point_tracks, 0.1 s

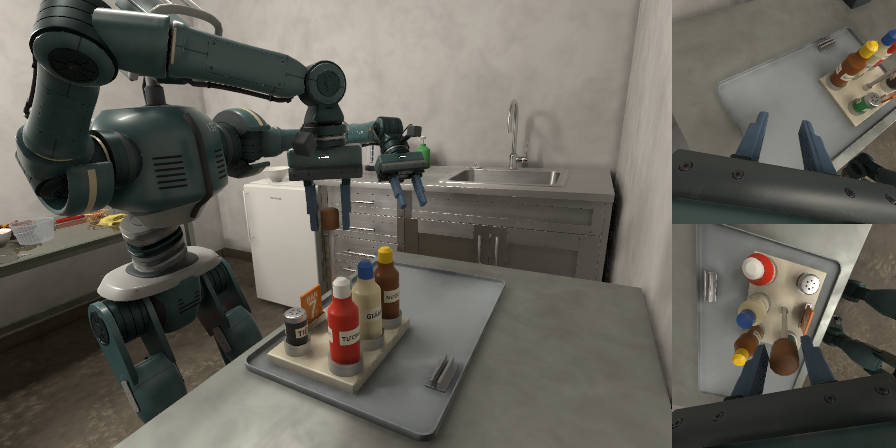R -9 -3 623, 6 96 28, -100 4 9, 40. L 173 -51 874, 21 88 -43, -97 12 -23, 38. Base. Camera 390, -6 -96 -27
0: (323.9, 145.6, 0.590)
1: (347.8, 220.4, 0.621)
2: (310.8, 221.9, 0.626)
10: (396.6, 157.4, 0.925)
11: (399.5, 201.7, 0.868)
12: (423.1, 198.9, 0.881)
base: (0.000, 0.000, 0.000)

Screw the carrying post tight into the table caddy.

0: (324.0, 145.5, 0.591)
1: (346.1, 218.2, 0.634)
2: (311.7, 224.2, 0.613)
10: (396.6, 157.4, 0.926)
11: (399.5, 201.7, 0.868)
12: (423.1, 199.0, 0.881)
